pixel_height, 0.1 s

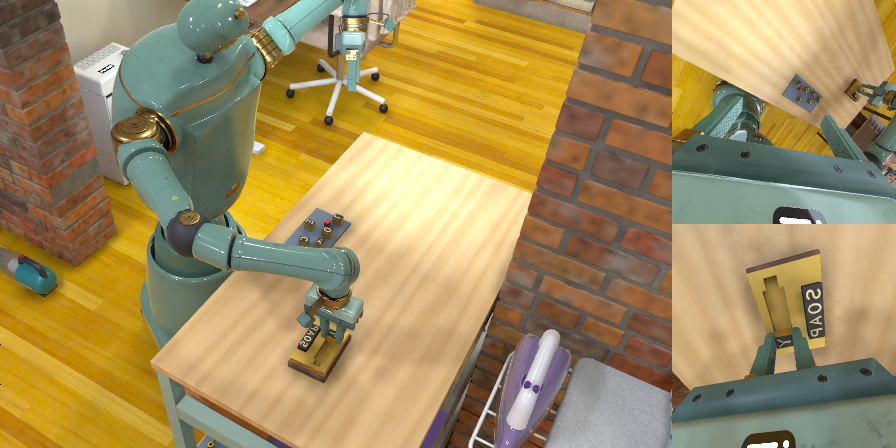R 41 1137 835, 2 100 0, -89 1 45, 23. L 80 875 1397, 4 92 -38, -12 -37 -92, 110. Base. Camera 1185, 3 70 72, 100 -4 0

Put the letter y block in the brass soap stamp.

R332334045500500500477 L353081310 B500500500
